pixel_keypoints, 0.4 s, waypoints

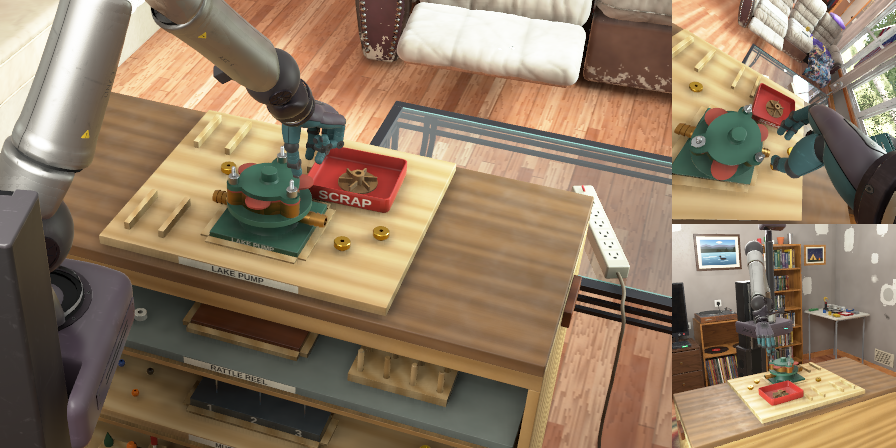R -46 -96 1712, -3 79 61, 52 -50 69, 33, tips 15 22 125, 24 71 125, 6 71 125, -10 40 66, -21 39 59. Camera 1107, 3 -80 -60

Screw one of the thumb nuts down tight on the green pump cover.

R511390521495501514515477517t500500500m500501500r500500499l500500500
